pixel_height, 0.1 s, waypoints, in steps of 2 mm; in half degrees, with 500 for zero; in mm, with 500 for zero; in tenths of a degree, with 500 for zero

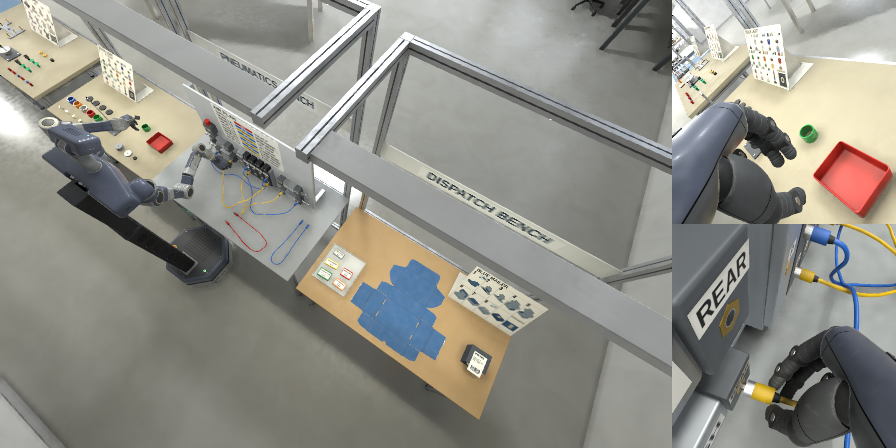R -716 1693 1219, 9 90 42, 81 17 -56, 10, tips 15 33 124, 24 60 125, 7 57 126, -10 40 66, -22 39 60. L -1285 1492 1358, -2 97 22, 48 21 -85, 27, tips 15 -26 125, 23 -68 126, 6 -68 125, -10 -40 66, -21 -39 59. Base. Camera 2604, 3 91 41, 100 -4 0

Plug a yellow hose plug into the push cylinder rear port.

R227163455500500500492t500503500i500496500m500495499r500501499l500500500 L135126556 B500500500
